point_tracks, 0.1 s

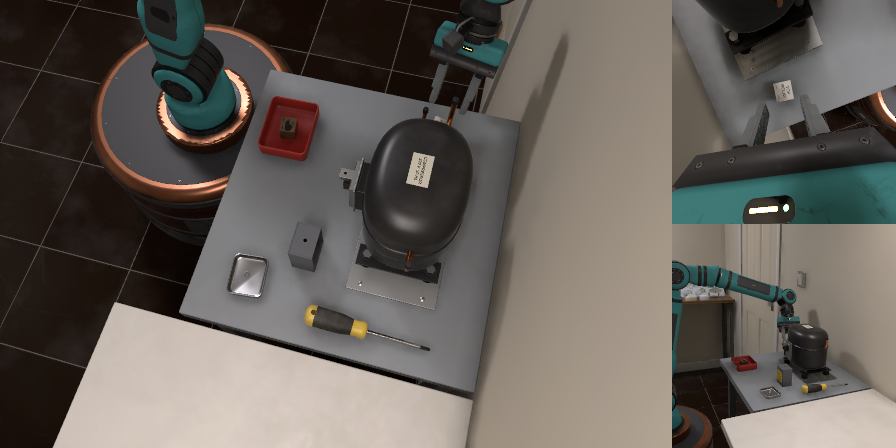R 199 -216 937, -18 71 68, -90 -40 18, 45. Camera 864, -3 -37 -93
0: (472.8, 34.6, 0.855)
1: (466.2, 106.3, 0.931)
2: (431.4, 93.2, 0.942)

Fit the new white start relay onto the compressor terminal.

0: (471.5, 37.1, 0.856)
1: (465.0, 108.5, 0.932)
2: (430.3, 95.3, 0.944)
